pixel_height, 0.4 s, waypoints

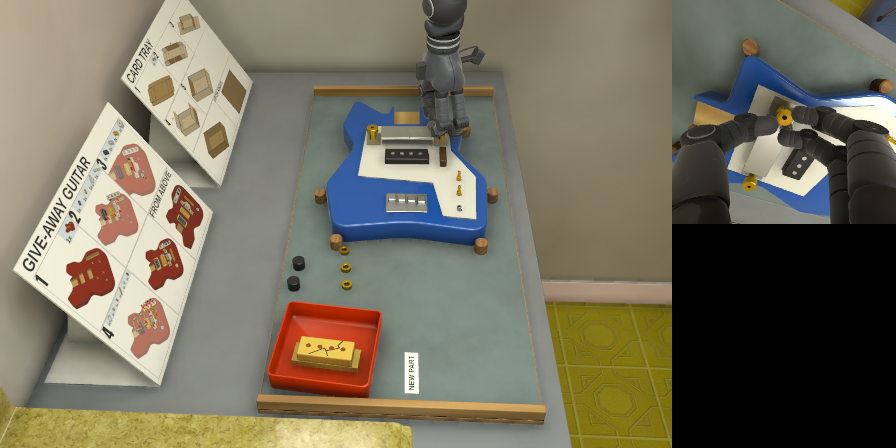R 167 826 1191, 1 100 0, 29 -1 -96, 6, tips 0 -18 159, 15 18 161, -15 3 157. Base. Camera 911, -3 67 74, 100 5 0

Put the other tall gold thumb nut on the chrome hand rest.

R438126084500591500494t500506496i500490495m500500500 B500501500
